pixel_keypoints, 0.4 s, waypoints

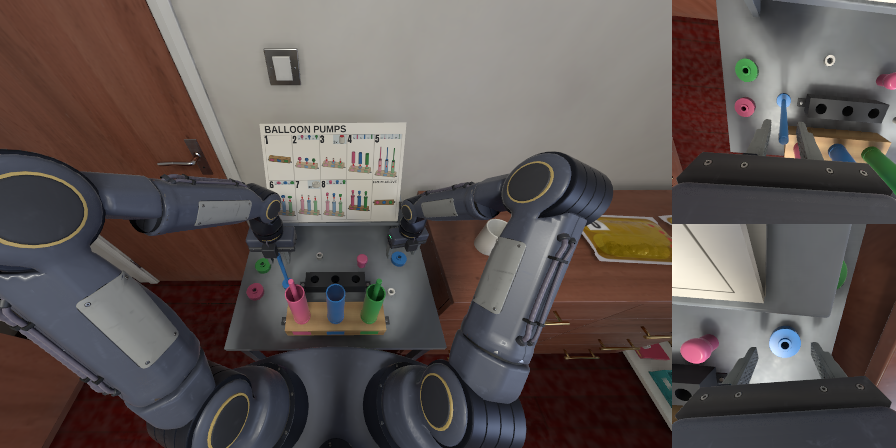R 220 98 810, 0 63 78, 98 -14 11, 76. L -157 97 663, 0 63 78, 100 -1 0, 36. Base. Camera 743, 0 -63 -78

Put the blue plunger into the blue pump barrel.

R572510500 L434512500447551500439551500 B500500500
